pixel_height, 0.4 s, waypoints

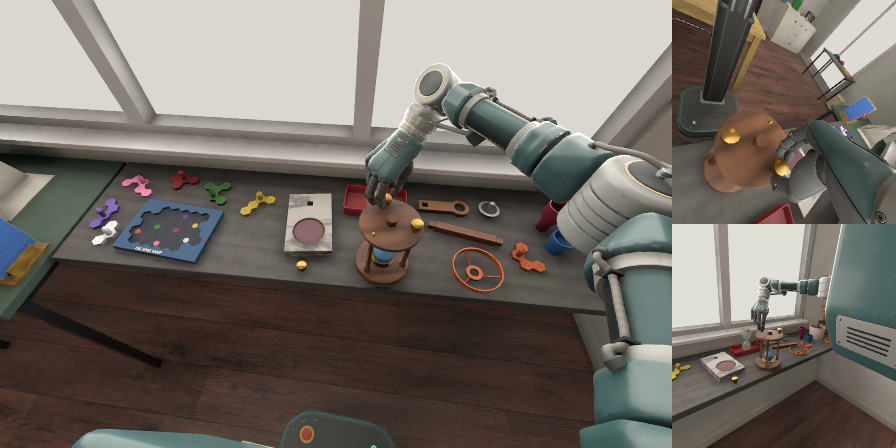R 108 461 419, -1 100 1, -79 -1 -62, 26, tips 15 26 124, 24 66 126, 6 68 125, -10 40 66, -22 40 60. Base. Camera 661, 0 80 60, 100 0 0

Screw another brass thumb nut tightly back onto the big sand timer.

R386196201500541500494t500500500i500495499m500493500r500500500l500500500 B500500500
